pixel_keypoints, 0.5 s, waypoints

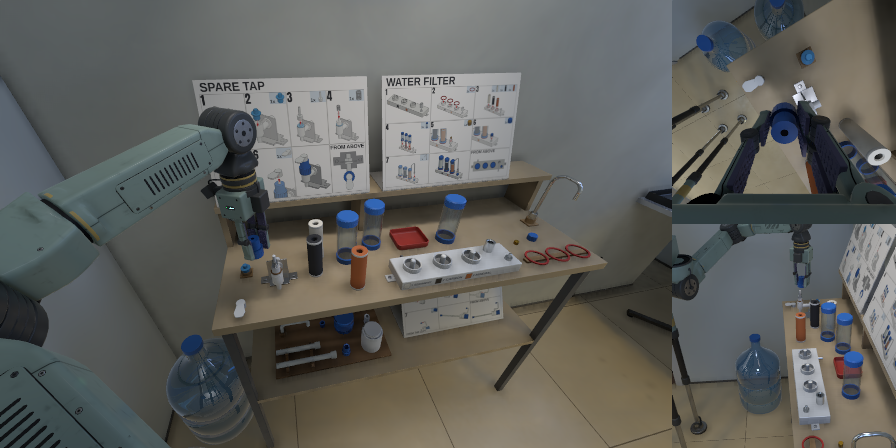R -178 48 583, 0 83 56, 27 -54 80, 33. Base. Camera 517, 0 -82 -57

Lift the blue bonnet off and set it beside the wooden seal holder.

R390500574398566596407561539 B500500500
